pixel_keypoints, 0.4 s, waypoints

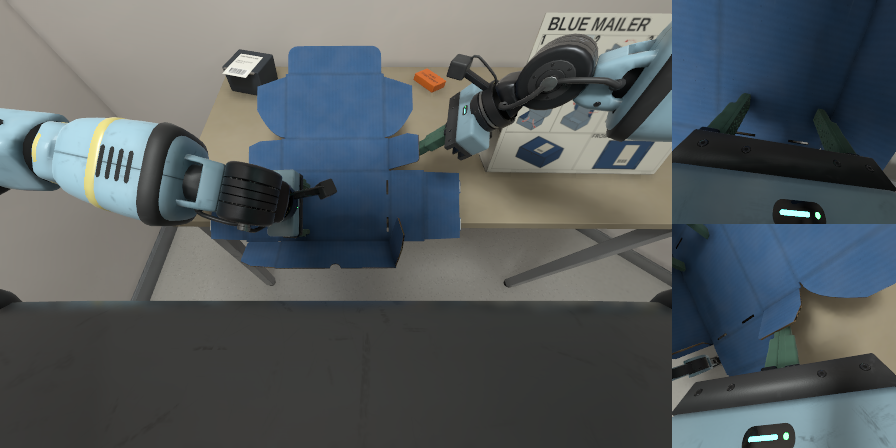R 177 -157 463, -49 16 86, 24 -92 31, 0. L -70 -33 492, 19 2 98, -1 100 -2, 89. Base. Head 0 62. Camera 445, 0 -47 -88

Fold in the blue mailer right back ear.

R626320438574386473578375473 L445469520467515516468438514 B500500500 E500500
